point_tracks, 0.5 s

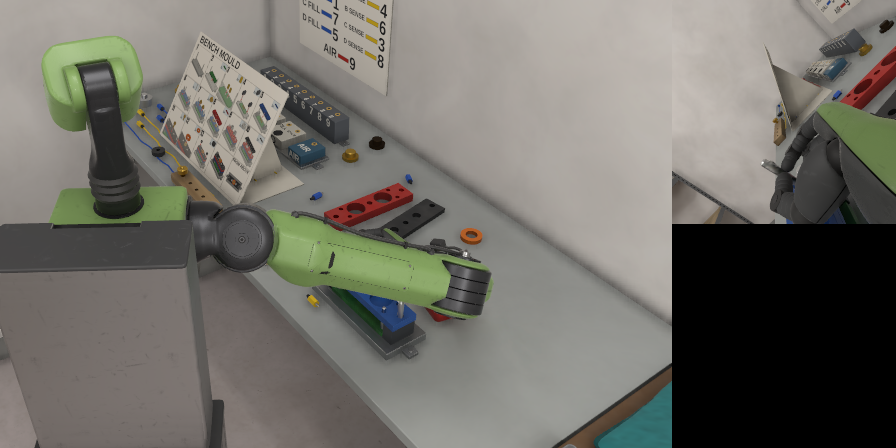R 27 54 1554, -99 16 -5, -14 -60 79, 0, tips 18 37 106, 19 56 107, 6 45 64, -10 43 57. Base. Camera 1085, 2 -80 -60
0: (407.1, 240.3, 1.559)
1: (349.4, 253.1, 1.546)
2: (347.9, 246.9, 1.562)
3: (0.018, 0.037, 0.106)
4: (0.019, 0.056, 0.107)
5: (0.006, 0.045, 0.064)
6: (-0.010, 0.043, 0.057)
base: (0.000, 0.000, 0.000)

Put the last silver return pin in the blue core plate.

0: (406.6, 246.6, 1.564)
1: (348.3, 256.8, 1.554)
2: (347.3, 250.5, 1.570)
3: (0.018, 0.040, 0.106)
4: (0.020, 0.052, 0.105)
6: (-0.010, 0.042, 0.057)
